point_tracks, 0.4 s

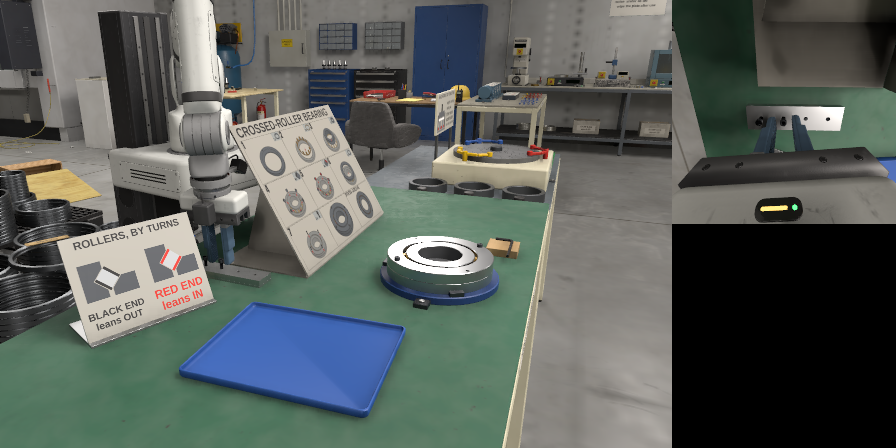R -208 57 946, 3 92 38, 95 9 -30, 22. Base. Camera 389, -1 -95 -31
0: (211.8, 192.0, 0.900)
1: (209.7, 253.5, 0.952)
2: (230.2, 256.0, 0.940)
base: (0.000, 0.000, 0.000)

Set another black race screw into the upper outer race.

0: (211.8, 191.9, 0.900)
1: (215.0, 254.1, 0.949)
2: (224.8, 255.3, 0.943)
